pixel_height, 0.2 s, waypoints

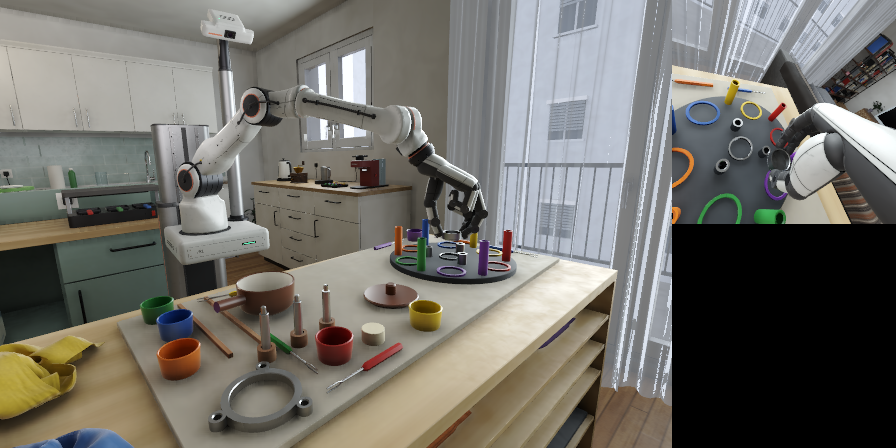R 286 194 834, 0 100 -2, 100 0 -9, 39, tips 21 36 176, 33 97 178, 9 97 178, -14 60 80, -31 59 72. Base. Camera 315, -1 20 98, 100 3 0

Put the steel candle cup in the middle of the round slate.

R450230107502486500486t501511498i499494499m500495498r500500500l501500500
